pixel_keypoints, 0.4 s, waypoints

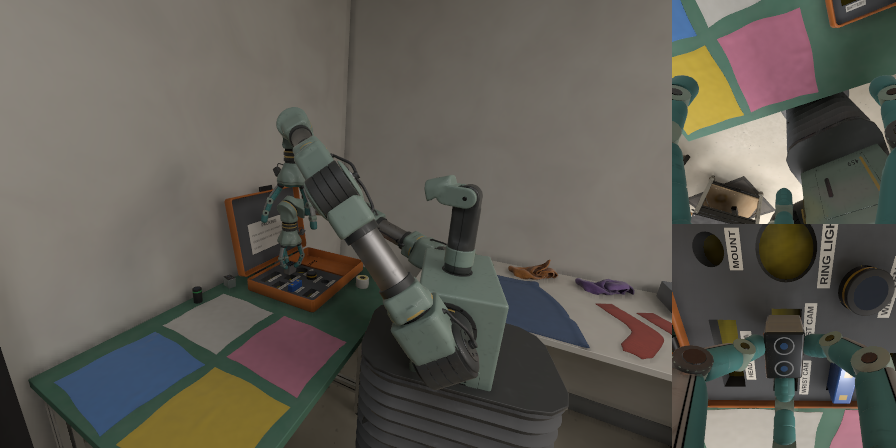R -191 164 1263, -4 96 29, 52 27 -81, 33, tips 0 -24 146, 22 12 147, -21 12 146. L -111 -18 843, -3 96 28, 32 -26 91, 142, tips 0 82 147, 71 -41 147, -71 -41 147. Base. Camera 622, 4 -96 -28

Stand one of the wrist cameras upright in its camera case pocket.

R453522504451559499454566508t500512495i487489493m509494496 L459423500 B500500500
